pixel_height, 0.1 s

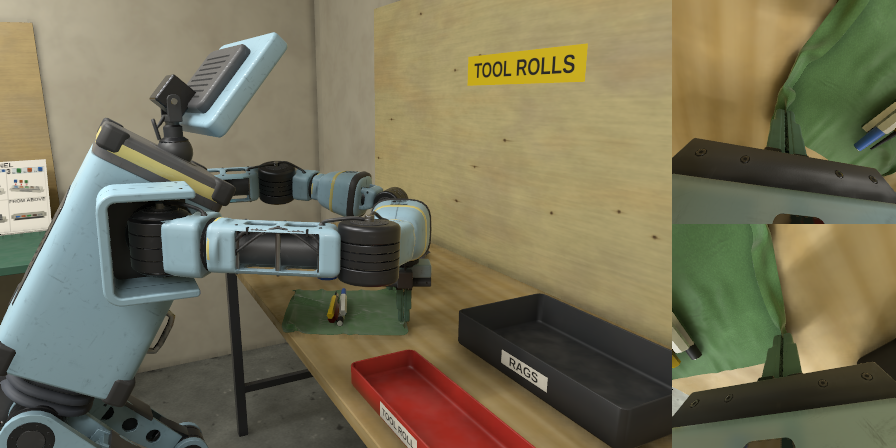R 136 473 1087, 0 100 1, 100 0 -7, 2. L 128 471 1274, 1 100 0, -94 1 -34, 2. Base. Camera 501, -1 24 97, 100 2 0

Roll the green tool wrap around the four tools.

R403314029500500500499 L392280040501513497498 B500500500
